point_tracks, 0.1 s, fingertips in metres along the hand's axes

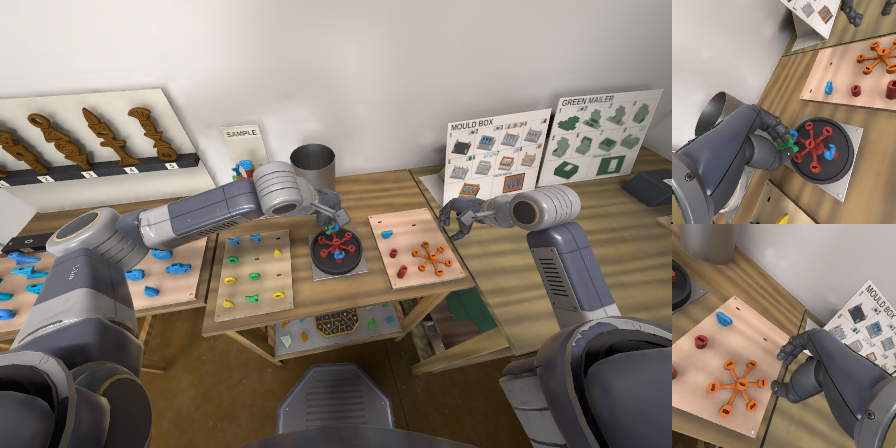R 304 15 600, 0 62 79, -18 -77 61, 33, tips 14 23 125, 24 70 126, 7 71 125, -10 40 66, -22 39 60. L -22 3 574, 0 62 78, -50 68 -54, 4, tips 15 -38 124, 23 -58 125, 6 -56 125, -10 -42 57, -22 -41 51. Base. Head -3 52. Camera 594, 0 -62 -79
0: (469.9, 196.9, 0.506)
1: (453.6, 236.7, 0.584)
2: (443.9, 221.2, 0.616)
3 thumb: (0.014, 0.023, 0.125)
4 index: (0.024, 0.070, 0.126)
5 middle: (0.007, 0.071, 0.125)
6 ring: (-0.010, 0.040, 0.066)
7 little: (-0.022, 0.039, 0.060)
10: (324.9, 189.4, 0.480)
11: (324.1, 227.2, 0.567)
12: (328.9, 220.9, 0.580)
13 thumb: (0.015, -0.038, 0.124)
14 index: (0.023, -0.058, 0.125)
15 middle: (0.006, -0.056, 0.125)
16 ring: (-0.010, -0.042, 0.057)
17 little: (-0.022, -0.041, 0.051)
base: (0.000, 0.000, 0.000)
head: (-0.052, 0.901)

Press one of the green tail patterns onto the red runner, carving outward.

0: (470.0, 197.0, 0.506)
1: (453.6, 236.7, 0.584)
2: (444.0, 221.2, 0.616)
3 thumb: (0.015, 0.023, 0.125)
4 index: (0.024, 0.071, 0.126)
5 middle: (0.006, 0.071, 0.125)
10: (343.6, 183.7, 0.499)
11: (340.1, 220.3, 0.589)
12: (345.0, 216.0, 0.598)
13 thumb: (0.016, -0.051, 0.120)
14 index: (0.022, -0.053, 0.123)
15 middle: (0.005, -0.049, 0.122)
16 ring: (-0.010, -0.042, 0.056)
17 little: (-0.021, -0.041, 0.051)
